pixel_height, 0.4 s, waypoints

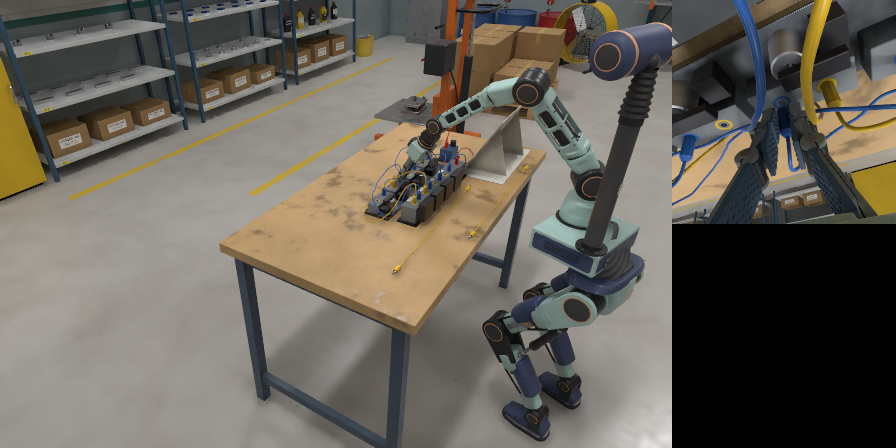R 248 857 1733, -36 86 36, -70 1 -72, 13. Base. Camera 944, -1 53 85, 100 2 0

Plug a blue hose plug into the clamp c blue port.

R402176077500500500487 B500500500
